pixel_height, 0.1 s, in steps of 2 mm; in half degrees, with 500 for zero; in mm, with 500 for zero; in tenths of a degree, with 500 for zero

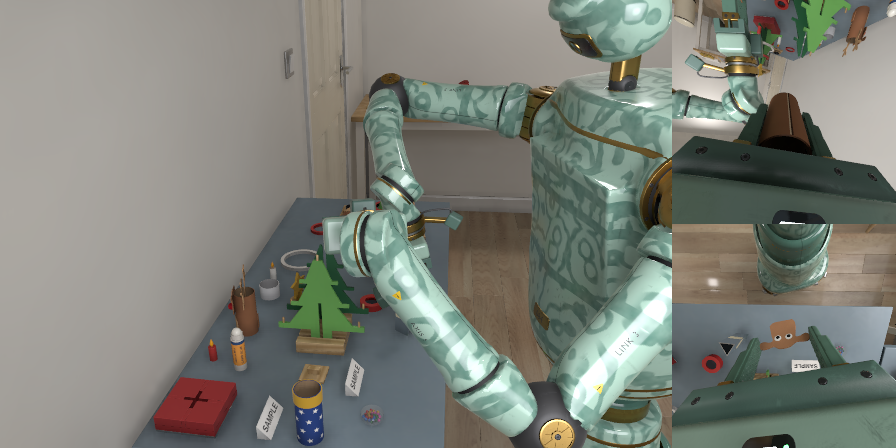R 139 562 955, 23 97 -1, 6 -3 -100, 66. L 19 365 827, -7 30 95, -100 1 -8, 45. Base. Camera 1484, -2 40 92, 100 4 0

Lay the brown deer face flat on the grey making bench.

R421304446501502496497 L357224559500500500497 B500500500
